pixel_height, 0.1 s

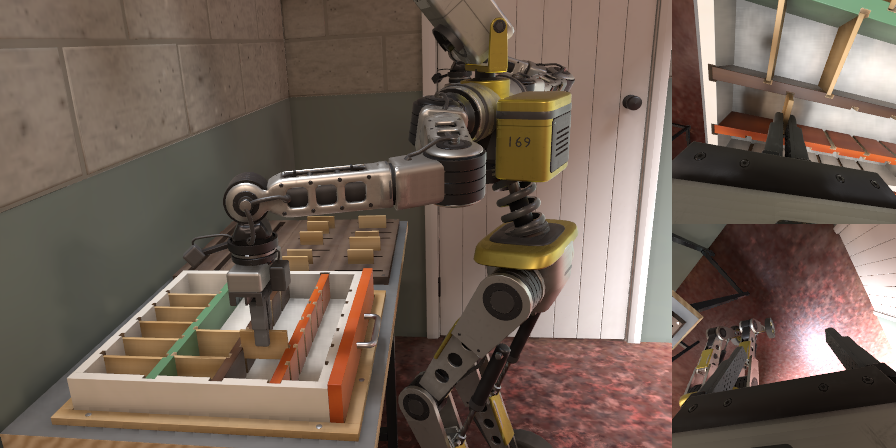R 354 245 1717, 0 100 0, 58 0 82, 110. L -131 397 751, 0 100 0, 16 0 99, 5. Base. Camera 455, -2 30 95, 100 6 0

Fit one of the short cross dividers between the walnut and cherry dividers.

L264347037500500500495 B500500500
